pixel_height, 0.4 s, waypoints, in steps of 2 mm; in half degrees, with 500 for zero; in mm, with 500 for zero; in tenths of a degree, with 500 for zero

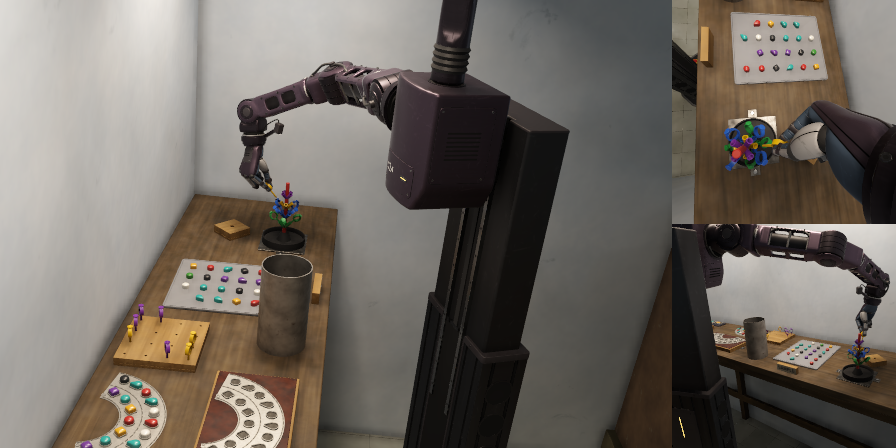R -107 731 1847, 53 80 27, -51 56 -66, 0, tips 12 34 105, 14 44 106, 5 37 58, -8 35 51, -18 33 47. Base. Camera 1740, 4 41 91, 100 -10 0

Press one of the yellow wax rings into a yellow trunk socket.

R267186505500500500501t501507497i501494498m500500500r500500500l500500500 B500500500
